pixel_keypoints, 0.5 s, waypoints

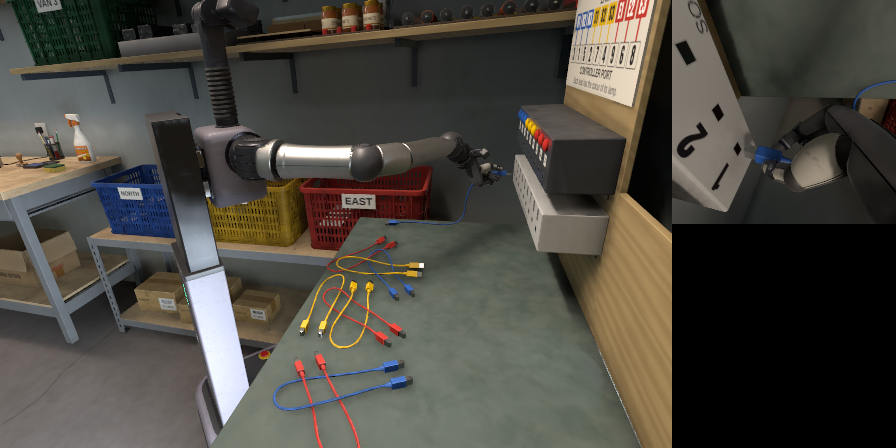R 483 -149 1141, 95 -13 27, -2 87 49, 3, tips 12 27 104, 14 48 105, 6 38 53, -8 36 47. Base. Camera 521, -7 -92 -39

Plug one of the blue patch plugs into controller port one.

R630430495664421498664428494t501512496i502488495m500500500r500500500 B500500500
